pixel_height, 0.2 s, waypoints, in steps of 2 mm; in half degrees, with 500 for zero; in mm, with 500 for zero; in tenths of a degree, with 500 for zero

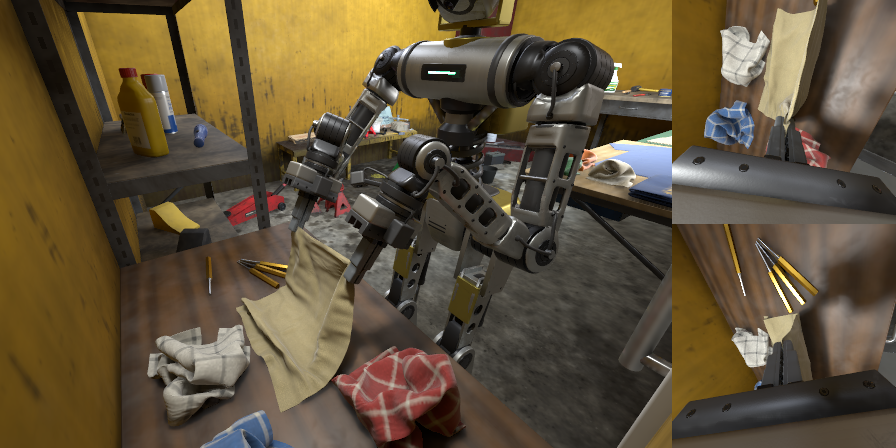R -88 309 586, -38 85 -36, 73 52 44, 2. L 23 308 416, -49 84 -21, 72 53 45, 2. Base. Camera 1269, -1 46 89, 100 2 0

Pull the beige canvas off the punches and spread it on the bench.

R307232468505500492498 L365280468506501492498 B500500500
